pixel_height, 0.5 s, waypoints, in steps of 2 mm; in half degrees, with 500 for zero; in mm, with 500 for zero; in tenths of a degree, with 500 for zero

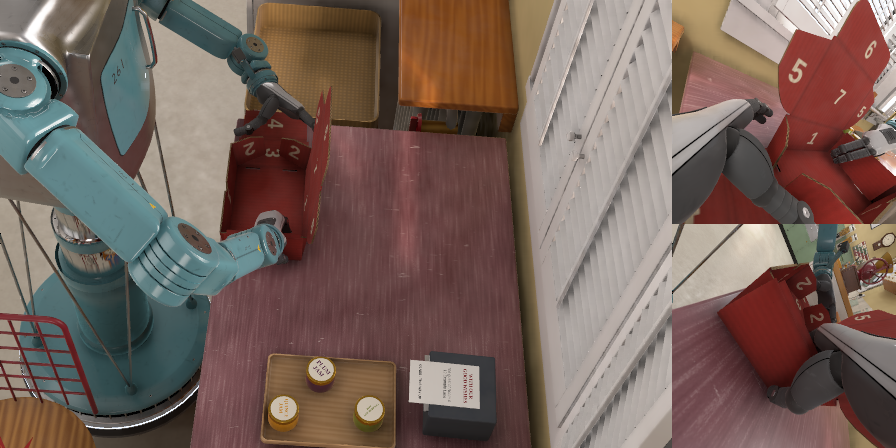R -10 1436 974, 34 93 8, -4 -7 100, 17, tips 15 33 123, 20 66 124, 4 64 124. L -27 1404 1202, -16 26 -95, -99 0 17, 96, tips 15 36 106, 21 -130 107, 4 -130 108. Base. Camera 2224, 5 81 59, 100 -6 0

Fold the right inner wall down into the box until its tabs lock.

R281253390499500499485t502511497i500494499m500494498 L273156408500500500500t500500500i500500500m500500500 B499500500
